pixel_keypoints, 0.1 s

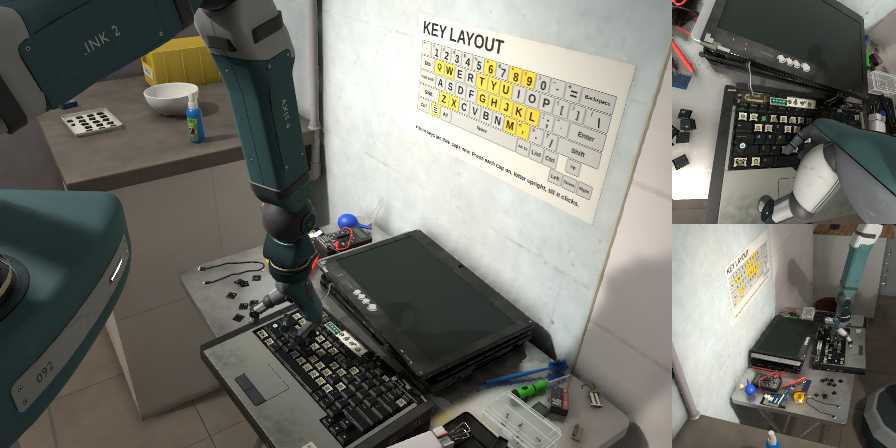R -102 180 915, -60 67 43, 80 54 27, 44, tips 16 6 121, 15 88 122, 6 44 74. Base. Camera 695, 0 -86 -51

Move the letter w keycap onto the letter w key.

R480596503424649503453675502t500500500i500500500m500500500 B500500500
